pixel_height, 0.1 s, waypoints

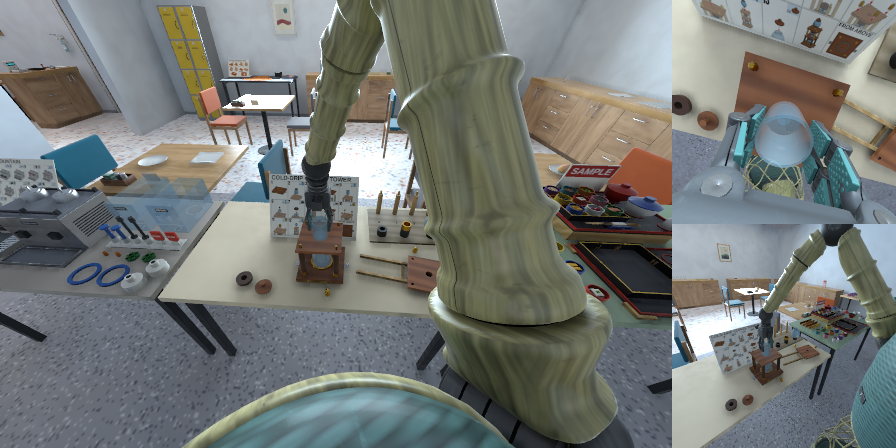R -59 534 619, 0 100 1, 100 1 -7, 57. Base. Head -27 41. Camera 771, 0 65 76, 100 0 0

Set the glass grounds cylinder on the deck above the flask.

R319222237499499499518 B500500500 E502500
